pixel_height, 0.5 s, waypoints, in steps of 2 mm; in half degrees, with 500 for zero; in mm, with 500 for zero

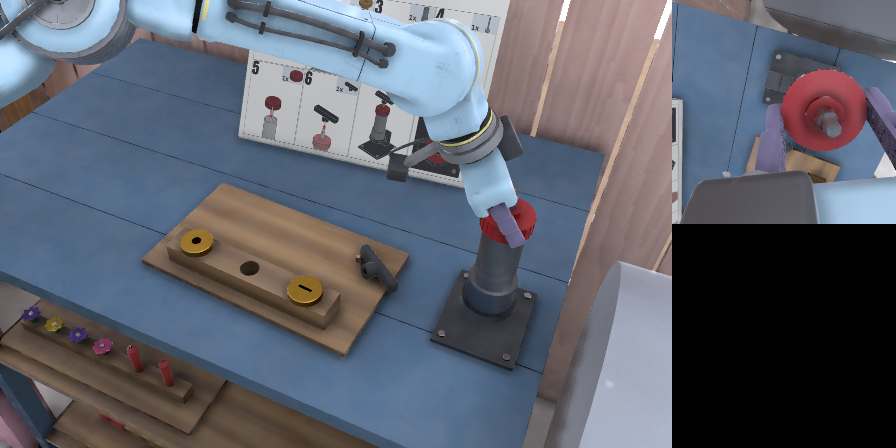R 185 477 540, 49 87 1, 1 0 -100, 57. Camera 1483, -1 69 72, 100 1 0

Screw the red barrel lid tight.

R514196504499552499491
